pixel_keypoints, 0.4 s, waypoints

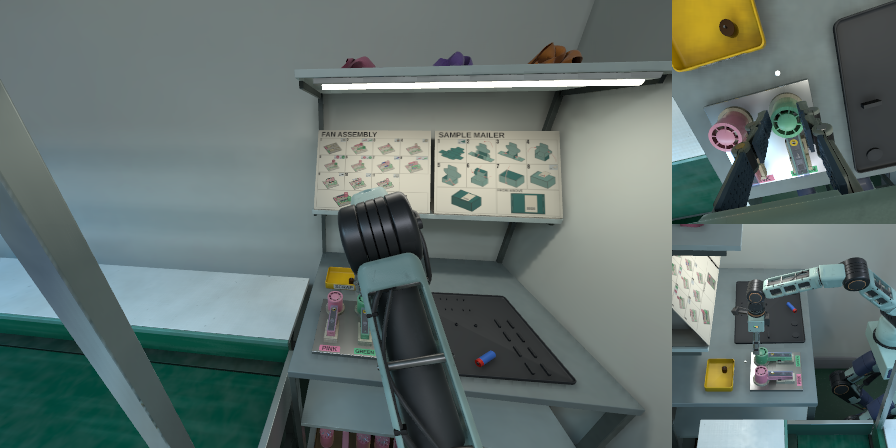R 100 207 751, 0 90 43, 99 5 -9, 38. Camera 605, 0 -91 -42

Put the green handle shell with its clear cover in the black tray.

R531575391521622397536624398
